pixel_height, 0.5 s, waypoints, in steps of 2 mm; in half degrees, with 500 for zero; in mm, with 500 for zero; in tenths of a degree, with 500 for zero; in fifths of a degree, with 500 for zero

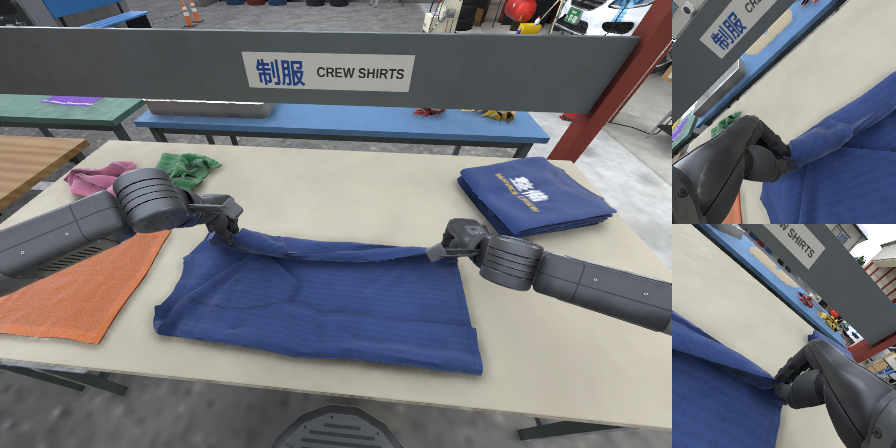R 260 498 373, 2 97 23, 9 -23 97, 0, tips 14 38 124, 21 51 126, 5 50 127, -12 47 121, -28 49 109. L -233 440 371, 0 100 0, -9 0 -100, 0, tips 15 -38 125, 22 -51 126, 3 -48 126, -12 -47 122, -28 -49 109. Base. Head 5 44. Camera 1354, 0 74 68, 100 1 0

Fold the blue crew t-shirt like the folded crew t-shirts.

R446258421510500499500t508545473i497474486m500483491r500501500l500501500 L228267434500500500500t507453471i497526487m502514492r500499500l500500500 B500501500 E500499
